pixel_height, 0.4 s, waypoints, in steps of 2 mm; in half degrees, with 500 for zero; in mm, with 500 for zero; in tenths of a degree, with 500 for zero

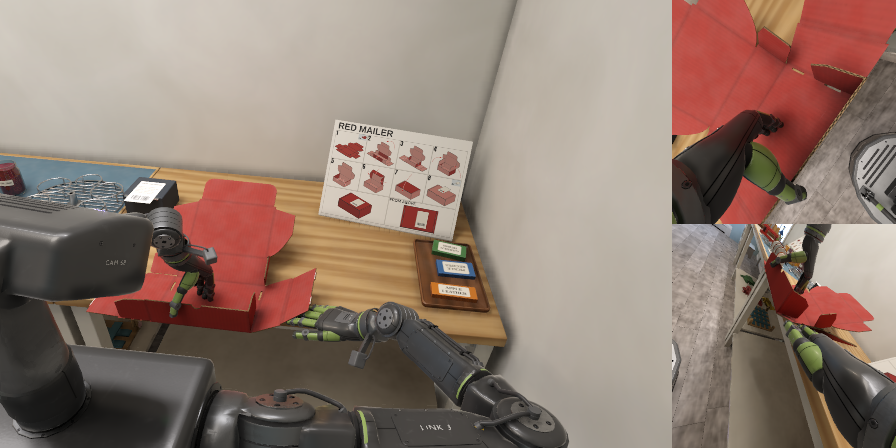R 28 767 616, -17 98 11, -82 -21 53, 29, tips 55 104 74, 26 142 98, 5 153 102, -18 145 97, -40 120 88. L -276 727 695, -17 93 -33, -40 -38 -83, 96, tips 15 9 122, 21 -106 124, 4 -107 125, -13 -107 122, -28 -103 103. Base. Camera 1587, 4 57 82, 100 -7 0

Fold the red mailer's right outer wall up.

R302328420500486501501t500500500i500501498m500500500r500501499l500502497 L190307425496500501500t499499500i500499500m502497500r500500500l500499499 B500500500
